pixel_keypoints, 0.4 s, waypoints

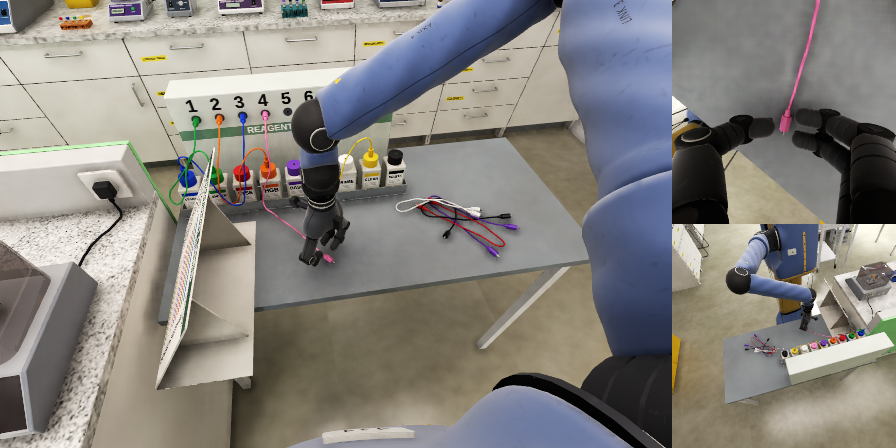R -30 69 815, 0 65 76, 56 -63 54, 20, tips 0 -22 159, 15 21 160, -15 21 160. Base. Camera 1507, 0 -64 -77

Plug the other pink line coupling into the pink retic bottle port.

R486495502484547505491534500t500500500i500500500m500501500 B500500500
